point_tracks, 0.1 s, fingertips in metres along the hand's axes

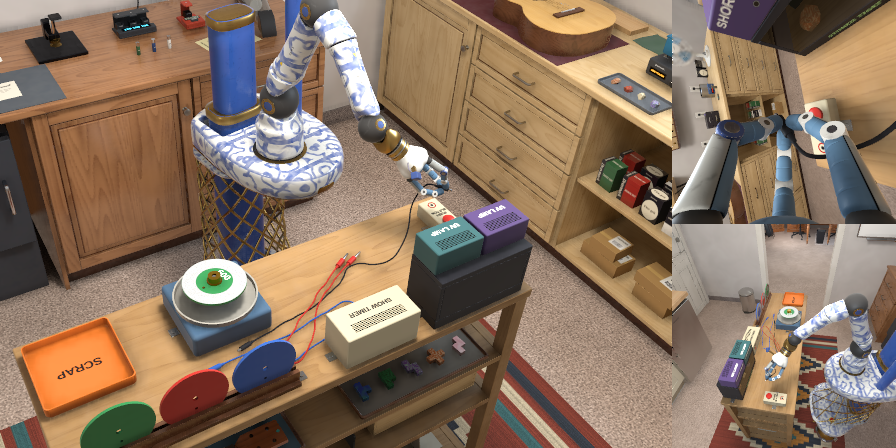R 276 -97 2007, 74 56 37, -61 32 73, 6, tips 0 -10 144, 9 6 145, -10 6 145. Base. Camera 1385, 5 -76 -64
0: (408.7, 158.3, 1.962)
1: (444.5, 184.0, 1.998)
2: (437.4, 187.5, 2.016)
3 thumb: (0.000, -0.010, 0.144)
4 index: (0.009, 0.006, 0.145)
5 middle: (-0.010, 0.006, 0.145)
base: (0.000, 0.000, 0.000)

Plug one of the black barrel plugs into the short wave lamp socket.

0: (417.8, 151.6, 1.975)
1: (456.4, 179.7, 1.977)
2: (445.0, 185.3, 2.021)
3 thumb: (0.000, 0.012, 0.129)
4 index: (-0.028, -0.012, 0.111)
5 middle: (0.027, -0.012, 0.111)
